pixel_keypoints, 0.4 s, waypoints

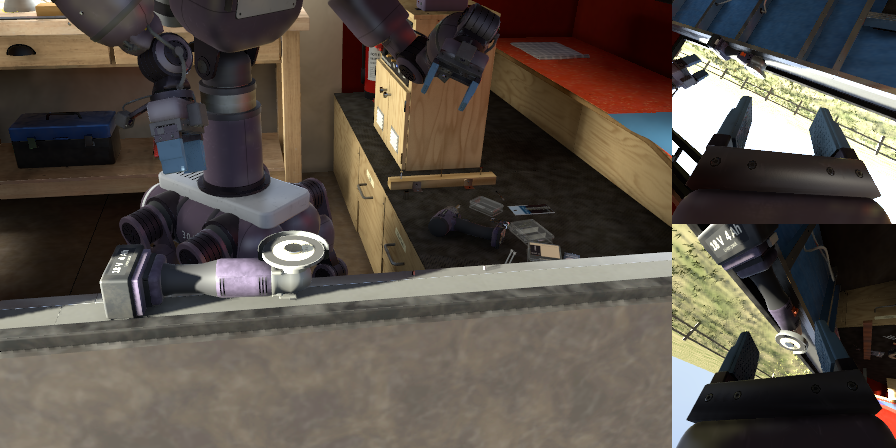R -247 -96 1021, 17 98 7, 17 -10 98, 70. L 219 -260 1245, -43 86 -26, 90 44 -4, 72. Camera 883, 1 -88 -47

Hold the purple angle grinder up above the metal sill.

R334332497339440492357441494 L632253466633342465590329499
